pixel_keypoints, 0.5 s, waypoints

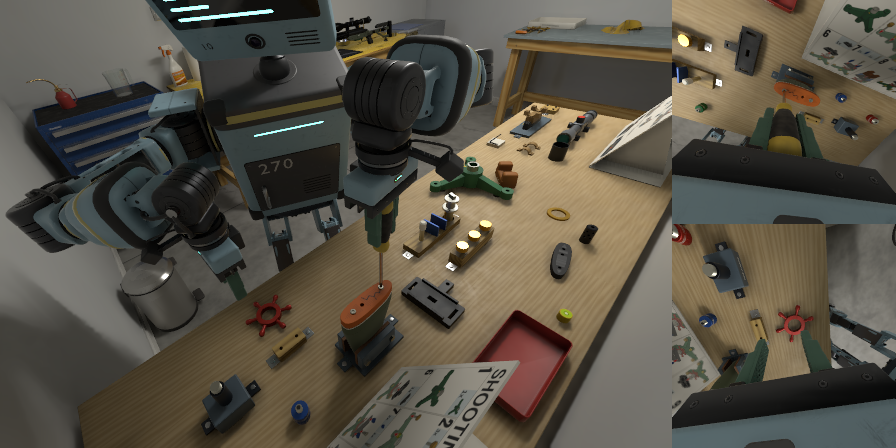R -194 113 571, 9 75 65, -66 -44 60, 46. L 72 12 474, 9 75 65, -65 54 -54, 29. Base. Camera 619, -9 -76 -65

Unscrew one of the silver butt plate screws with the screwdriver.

R374520500 L546411502548517515541505490
